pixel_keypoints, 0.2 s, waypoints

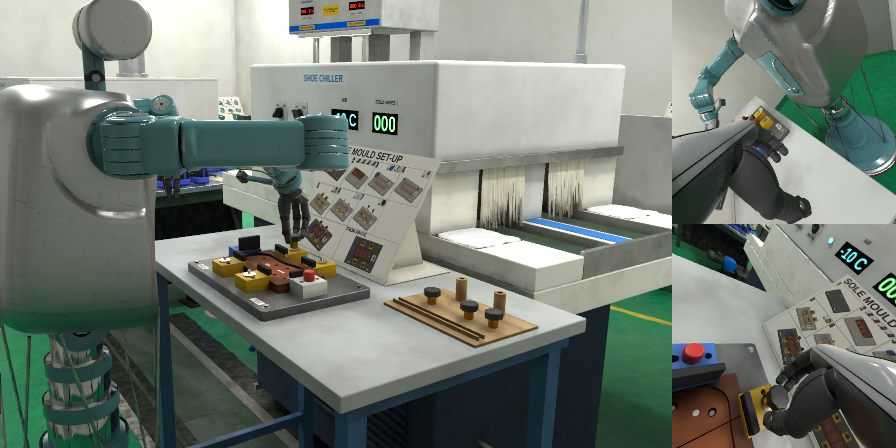R -98 25 1468, -1 98 21, 38 -20 90, 39, tips 15 20 124, 24 74 125, 6 74 125. L -433 -90 1656, -1 97 22, -40 -21 89, 64, tips 15 -7 124, 21 -87 126, 4 -86 125. Base. Camera 442, 1 -97 -23

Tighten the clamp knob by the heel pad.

R457438499456520496458510503t500499500i500500500m500500500 L331378500331443502336451498t500500500i500500500m500500500 B500500500
